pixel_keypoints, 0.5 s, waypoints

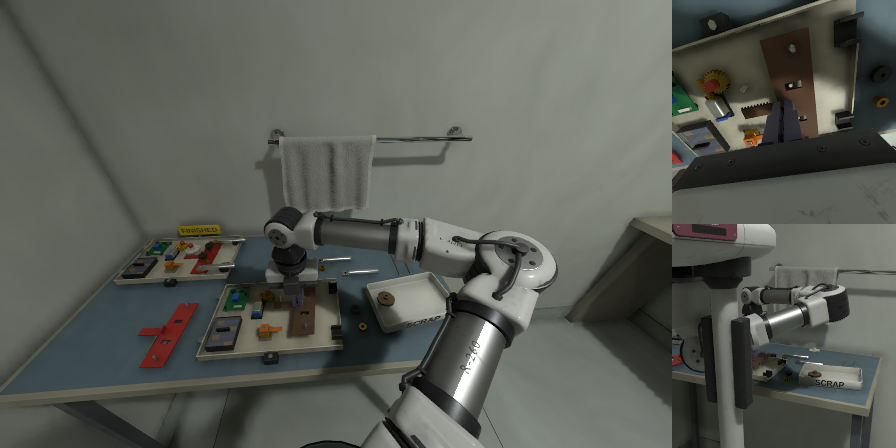R -96 192 560, 1 83 56, 100 -4 5, 4. Base. Camera 519, 0 -83 -56

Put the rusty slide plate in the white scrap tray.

R500546484497599492504602480 B500500500
